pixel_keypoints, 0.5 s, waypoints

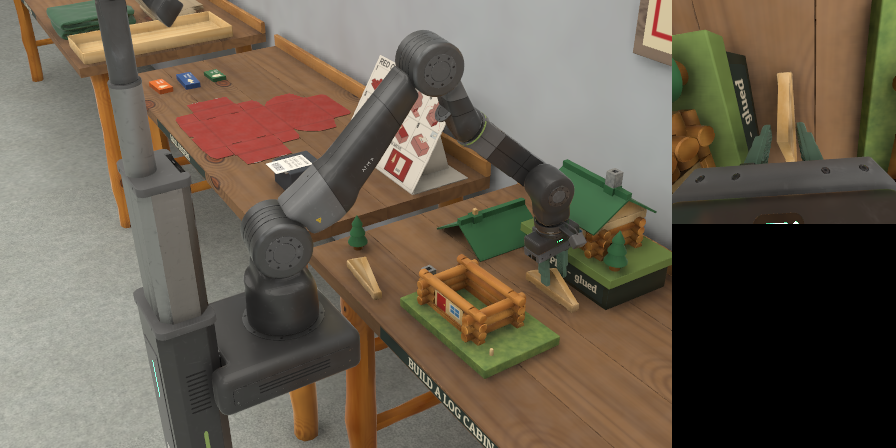R 468 110 1734, 18 81 56, -86 40 -30, 34. Base. Camera 1036, -4 -86 -50

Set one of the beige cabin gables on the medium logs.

R713508500719572497711578503 B500500500
